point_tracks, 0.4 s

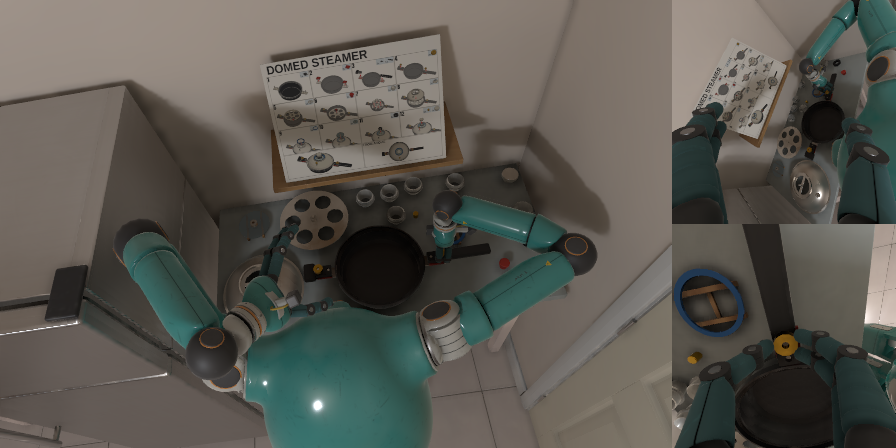R 302 77 1364, 12 53 84, -3 85 -53, 22, tips 0 -20 146, 12 19 147, -12 19 147. L -51 78 837, 53 -44 73, 45 87 21, 126, tips 0 75 145, 12 -74 147, -12 -74 147. Base. Camera 2178, -12 -52 -85
0: (443.0, 228.0, 1.263)
1: (439.5, 243.4, 1.375)
2: (440.8, 256.1, 1.353)
3: (0.000, -0.020, 0.146)
4: (0.012, 0.019, 0.147)
5: (-0.012, 0.019, 0.147)
10: (262.7, 306.1, 0.750)
11: (324.7, 302.0, 0.852)
12: (286.7, 231.5, 0.822)
13: (0.000, 0.075, 0.145)
14: (0.012, -0.074, 0.147)
15: (-0.012, -0.074, 0.147)
base: (0.000, 0.000, 0.000)

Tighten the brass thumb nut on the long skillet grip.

0: (443.3, 228.4, 1.265)
1: (440.5, 246.7, 1.372)
2: (440.0, 253.5, 1.360)
3: (0.000, 0.010, 0.129)
4: (0.012, -0.005, 0.137)
5: (-0.012, -0.004, 0.137)
10: (262.7, 306.2, 0.750)
11: (324.7, 302.2, 0.852)
12: (286.8, 231.6, 0.822)
